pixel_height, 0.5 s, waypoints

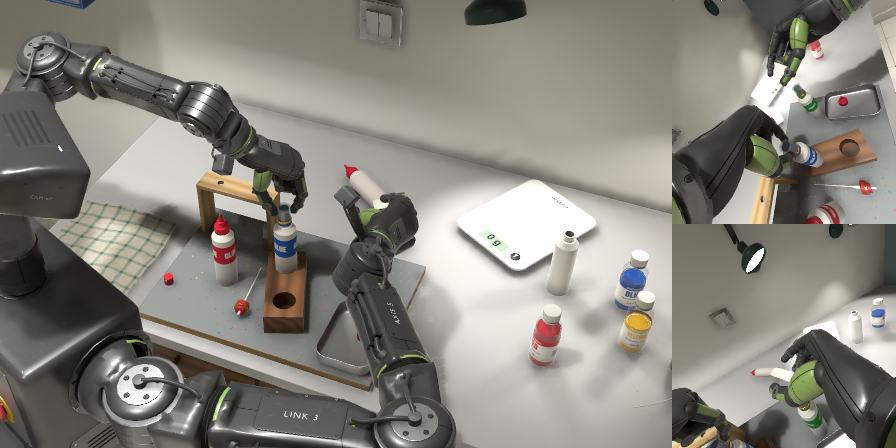R 59 966 1108, -35 45 82, 89 -11 44, 23, tips 15 20 124, 15 74 126, 6 44 74, -10 40 66, -22 39 59. L -84 998 1139, 2 100 0, -99 2 -15, 7, tips 16 -32 124, 15 -64 125, 6 -45 62, -10 -43 56, -22 -42 51. Base. Camera 1187, 0 67 74, 100 0 0

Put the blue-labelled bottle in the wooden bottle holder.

R370205221500500500501t500500500i500500500m500500499r500500500l500500500 L282214174500500500493t501493498i501508498m500500500r500500500l500500500
